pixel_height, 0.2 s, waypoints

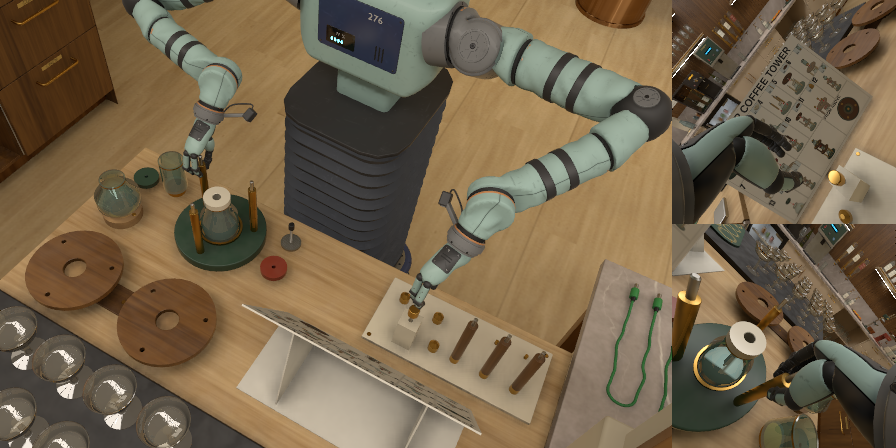R -218 964 881, 1 100 0, -56 0 -83, 11, tips 13 27 105, 18 52 106, 3 49 106. L 231 884 542, 0 100 0, 69 0 73, 30, tips 10 -18 104, 17 -61 106, 3 -61 105. Base. Camera 1115, 6 79 61, 100 -8 0

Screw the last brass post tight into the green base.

R202167151501409500506t500497499i500504500m500504500 L425290231500500500501t500500500m501500501 B500500500
